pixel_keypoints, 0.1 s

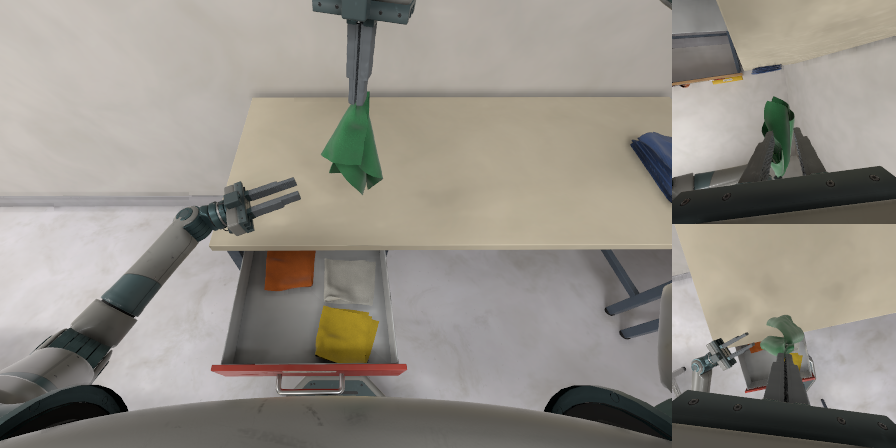R 37 -219 472, 0 57 82, 94 28 -20, 2. L -106 -85 689, 94 -33 2, -29 -79 54, 36. Base. Head 0 55. Camera 1510, 0 -57 -82

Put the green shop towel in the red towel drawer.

R524181497514306497524310497 L413475494456437497461461498 B500500500
